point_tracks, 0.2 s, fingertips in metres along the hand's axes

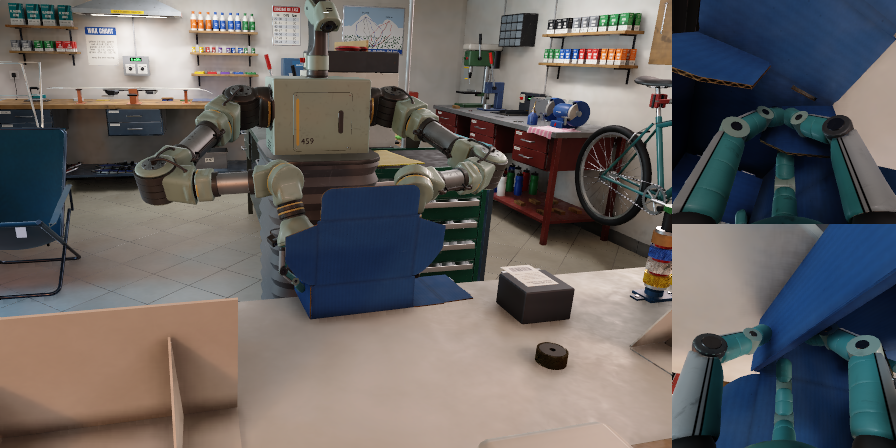R -55 130 1170, 27 96 -3, 93 -25 28, 37, tips 0 -22 146, 21 18 145, -26 15 146. L 137 140 1230, -13 94 32, 96 21 -21, 0, tips 0 6 145, 5 -3 146, -9 -4 147. Base. Camera 1393, 2 -95 -30
0: (295.5, 229.5, 1.173)
1: (297.8, 285.8, 1.162)
2: (322.2, 278.5, 1.178)
3 thumb: (0.000, -0.022, 0.146)
4 index: (0.021, 0.018, 0.145)
5 middle: (-0.026, 0.015, 0.146)
10: (403.3, 235.3, 1.191)
11: (398.6, 284.5, 1.228)
12: (390.1, 282.5, 1.232)
13 thumb: (0.000, 0.006, 0.145)
14 index: (0.005, -0.003, 0.146)
15 middle: (-0.009, -0.004, 0.147)
base: (0.000, 0.000, 0.000)

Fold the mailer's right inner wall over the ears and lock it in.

0: (300.6, 233.9, 1.182)
1: (296.0, 290.4, 1.168)
2: (326.6, 283.8, 1.182)
3 thumb: (0.000, -0.033, 0.146)
4 index: (0.029, 0.019, 0.146)
5 middle: (-0.030, 0.018, 0.146)
10: (403.3, 237.7, 1.191)
11: (401.0, 287.2, 1.228)
12: (387.4, 283.9, 1.235)
13 thumb: (0.000, -0.009, 0.136)
14 index: (-0.015, 0.009, 0.130)
15 middle: (0.014, 0.008, 0.131)
